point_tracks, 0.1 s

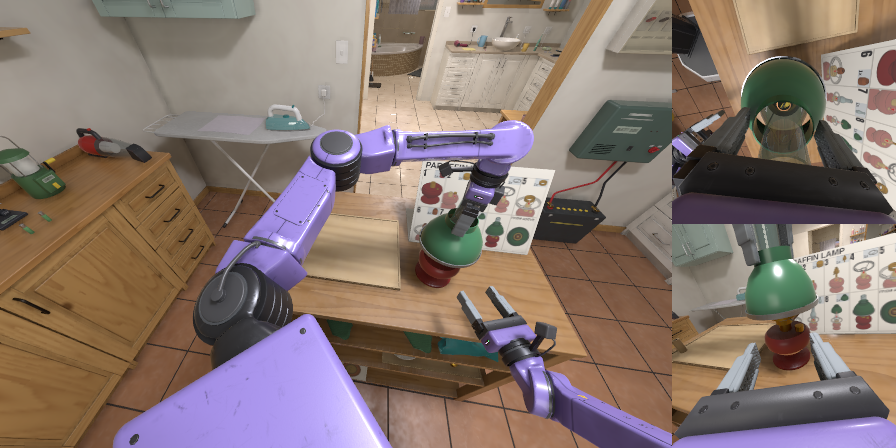R 357 181 587, -16 -65 74, 99 -12 12, 70. L 331 -13 610, -1 69 72, 50 -62 60, 90. Base. Head 57 46. Camera 688, 0 -70 -72
0: (510.8, 343.6, 0.498)
1: (459.8, 297.2, 0.582)
2: (492.4, 291.8, 0.592)
10: (482.9, 180.3, 0.523)
11: (464.8, 205.9, 0.643)
12: (457.5, 231.5, 0.576)
base: (0.000, 0.000, 0.000)
head: (0.988, 0.801)

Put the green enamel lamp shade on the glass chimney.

0: (510.9, 343.7, 0.497)
1: (459.8, 297.3, 0.582)
2: (492.5, 291.8, 0.592)
10: (485.8, 175.7, 0.513)
11: (466.8, 202.6, 0.633)
12: (459.6, 228.2, 0.567)
